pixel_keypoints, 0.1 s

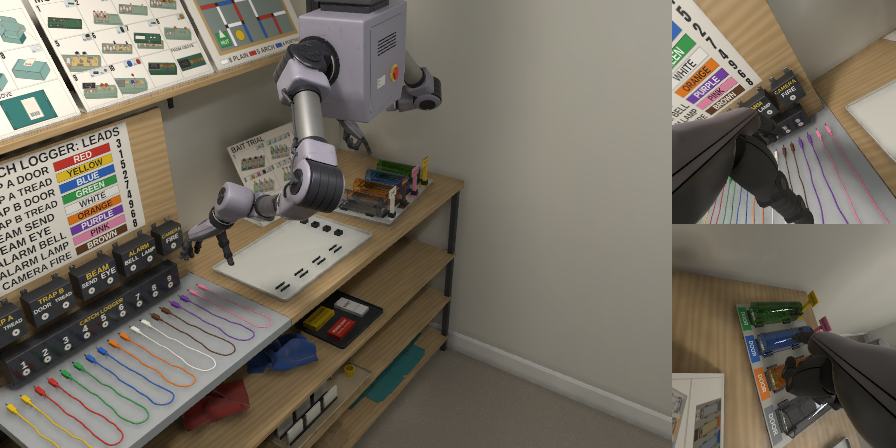R 40 -266 2289, -31 86 41, 94 20 29, 0, tips 25 76 98, 30 137 104, 5 39 71, -11 36 62, -27 36 55. L -326 85 1625, 2 87 49, 90 20 -40, 96, tips 15 12 123, 26 -105 124, 5 -106 125, -16 -106 122, -40 -102 103. Base. Camera 1060, -2 -87 -49

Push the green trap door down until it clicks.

R520347500498387495521395505t491422528i496471519m500552554r498543558l496526549 L370487500 B500500500
